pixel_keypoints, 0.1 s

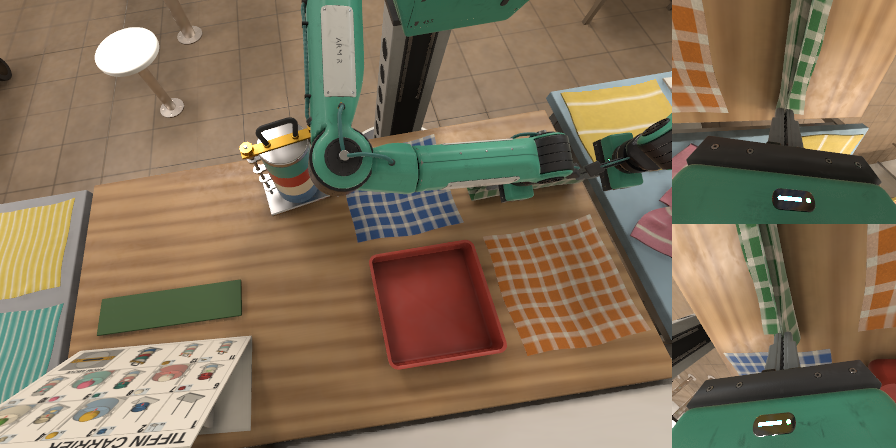R 383 -97 751, 4 9 99, 11 99 -10, 2. L 600 -121 745, 4 10 99, -12 -99 10, 2. Base. Camera 763, -6 -36 -93

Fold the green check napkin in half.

R681439511653446508653454511 L787422511743431509744440511
